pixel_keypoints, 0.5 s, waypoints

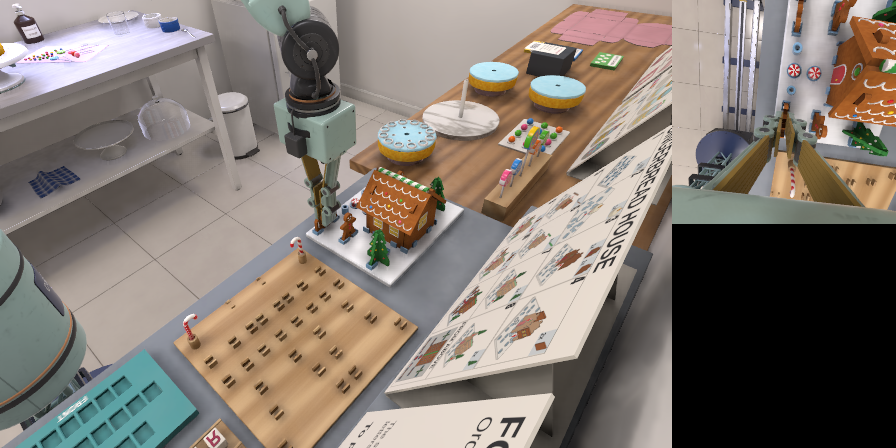R -23 -24 837, 6 73 68, 74 42 -52, 7. Base. Camera 1494, -6 -74 -67

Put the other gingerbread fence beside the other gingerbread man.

R482409501481475504495487496 B500500500
